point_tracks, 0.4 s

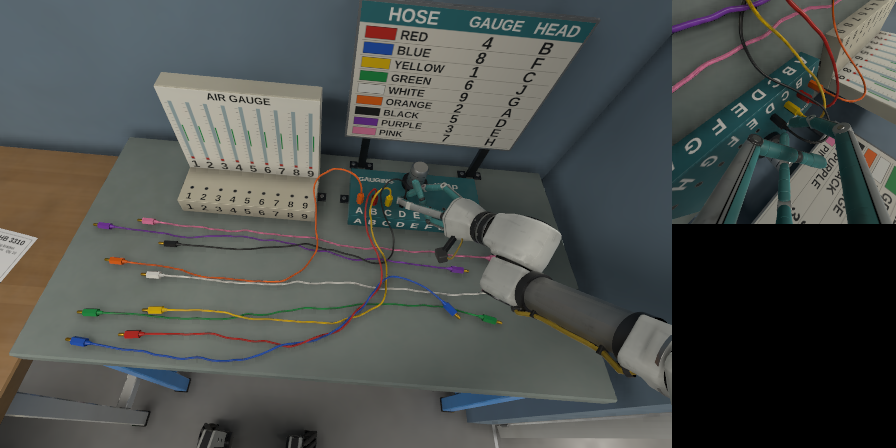R 165 -55 777, -48 -29 83, -26 -86 -45, 43, tips 0 53 154, 13 8 199, -13 8 200. Base. Camera 692, 6 -53 -84
0: (445.3, 213.2, 0.677)
1: (408.5, 211.3, 0.791)
2: (404.1, 186.9, 0.762)
3: (0.000, 0.053, 0.154)
4: (0.013, 0.008, 0.199)
5: (-0.013, 0.008, 0.200)
base: (0.000, 0.000, 0.000)

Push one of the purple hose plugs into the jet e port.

0: (456.3, 205.6, 0.644)
1: (416.9, 209.9, 0.758)
2: (410.0, 184.5, 0.734)
3: (0.000, 0.054, 0.154)
